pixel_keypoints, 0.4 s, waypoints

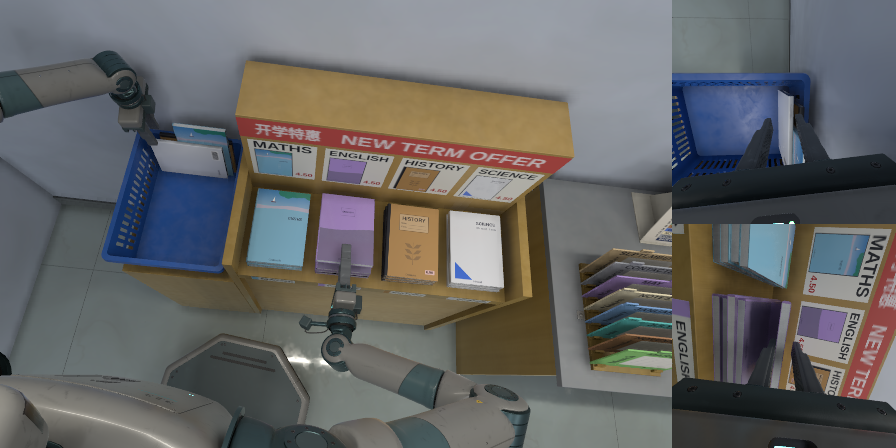R 24 74 1073, 6 -83 56, 11 -55 -83, 26. L -503 -248 1140, -9 30 95, -5 -95 29, 40. Base. Camera 1248, 9 -34 -94

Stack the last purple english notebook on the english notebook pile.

R507600487506556511510527494 L296341556314360551309388551
